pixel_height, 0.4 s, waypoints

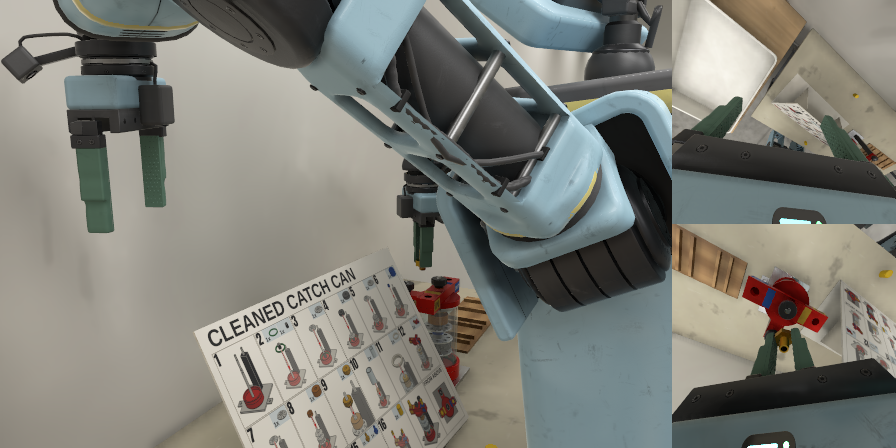R 149 290 1026, 0 100 0, 18 0 -98, 21. L -200 104 569, 0 100 0, 10 0 99, 110. Base. Camera 515, 0 21 98, 100 2 0

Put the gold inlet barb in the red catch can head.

R428276206500447499494 L129204411500500500500 B500500500
